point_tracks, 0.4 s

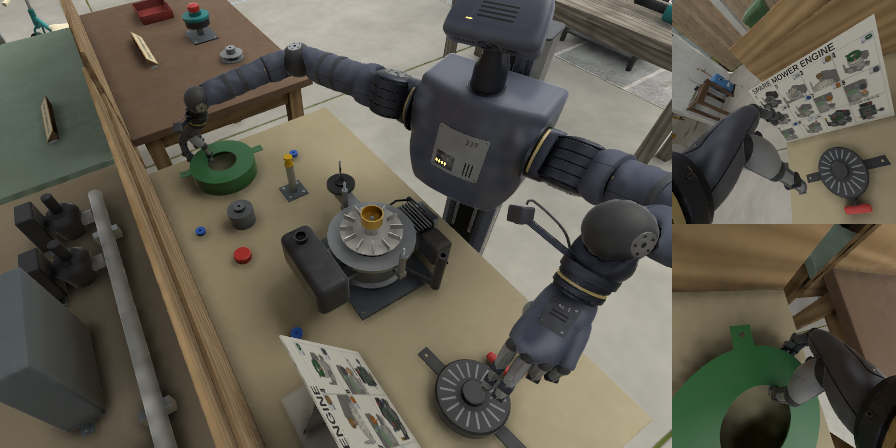R -432 -210 1296, 30 68 67, -90 -3 43, 51, tips 15 15 124, 24 81 125, 6 81 125, -10 40 62, -21 39 56. L 251 188 568, 4 65 76, 67 -58 46, 96, tips 15 12 123, 23 -106 124, 6 -106 125, -10 -40 66, -21 -39 60. Base. Camera 1639, -4 -65 -76
0: (180.6, 126.7, 1.215)
1: (209.8, 157.5, 1.281)
2: (193.0, 158.4, 1.311)
3: (0.015, 0.015, 0.124)
4: (0.024, 0.081, 0.125)
5: (0.006, 0.081, 0.125)
6: (-0.010, 0.040, 0.062)
7: (-0.021, 0.039, 0.056)
10: (542.1, 316.0, 0.476)
11: (530.8, 327.1, 0.594)
12: (492.4, 387.6, 0.541)
13: (0.015, 0.012, 0.123)
14: (0.023, -0.106, 0.124)
15: (0.006, -0.106, 0.125)
16: (-0.010, -0.040, 0.066)
17: (-0.021, -0.039, 0.060)
base: (0.000, 0.000, 0.000)

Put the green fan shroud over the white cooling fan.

0: (176.1, 115.5, 1.185)
1: (204.4, 147.7, 1.253)
2: (190.9, 148.7, 1.278)
3: (0.016, 0.036, 0.120)
4: (0.023, 0.068, 0.123)
5: (0.006, 0.069, 0.122)
6: (-0.010, 0.040, 0.058)
7: (-0.021, 0.039, 0.053)
10: (542.6, 316.1, 0.476)
11: (531.1, 327.1, 0.594)
12: (492.7, 387.6, 0.541)
15: (0.005, -0.106, 0.125)
